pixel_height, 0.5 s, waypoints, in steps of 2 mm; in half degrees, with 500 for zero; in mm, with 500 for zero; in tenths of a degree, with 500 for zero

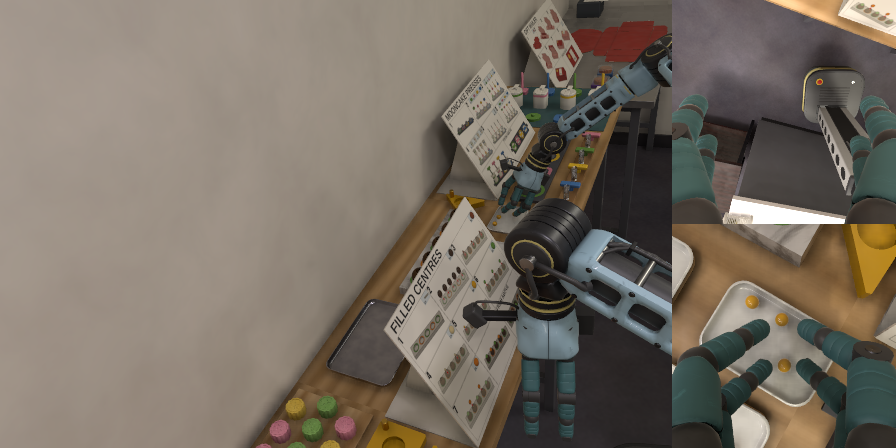R 305 934 1319, -50 87 1, 1 0 100, 20, tips 19 -18 131, 19 18 131, -19 18 131, -19 -18 131. L 145 598 464, 0 100 0, 23 0 97, 112, tips 19 66 131, 19 -66 131, -19 -66 131, -19 66 131. Base. Camera 1823, -11 56 82, 98 19 0

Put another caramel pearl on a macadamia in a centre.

R509208439500500500493t500506500i500494500m500495500r500504501 L545381612500500500500 B499500499
